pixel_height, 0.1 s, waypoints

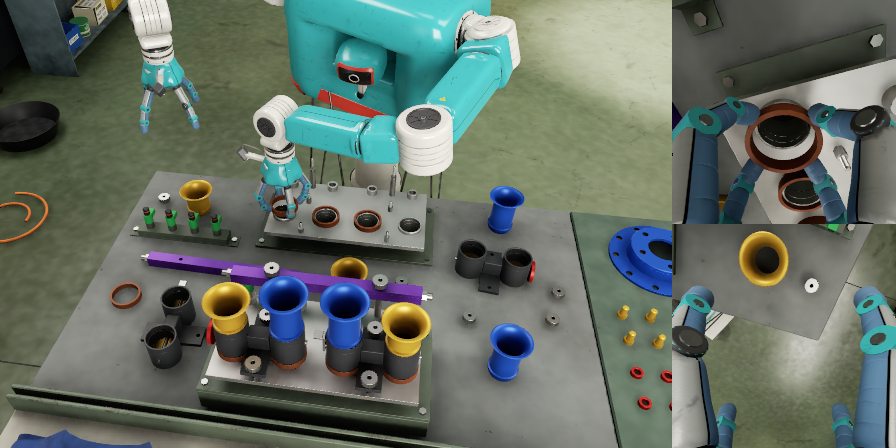R -349 696 1073, -1 100 0, -82 0 58, 126, tips 0 -73 123, 72 0 123, 0 72 123, -72 0 123. L -106 834 939, 1 100 0, -37 0 93, 53, tips 0 33 122, 33 0 122, 0 -33 123, -33 0 123. Base. Camera 916, 0 69 72, 100 0 0

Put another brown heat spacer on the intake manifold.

R170112220500501500500t500500500i500500500m500500500r500500500 L283203080500500499484t500485495i478500492m500523492r522500492 B499500500
